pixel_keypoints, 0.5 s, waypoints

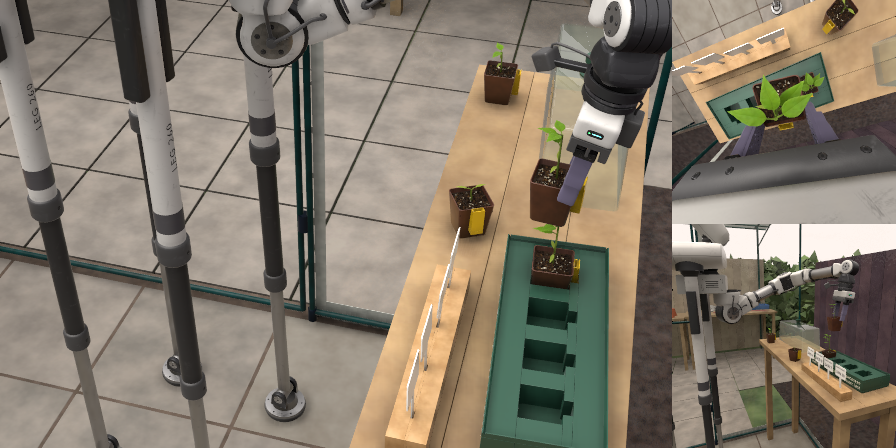R 290 -55 1179, -16 72 68, 37 -59 72, 56. Base. Camera 958, 0 -78 -63

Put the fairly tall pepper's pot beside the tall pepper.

R768438543734574539737520537 B500500500
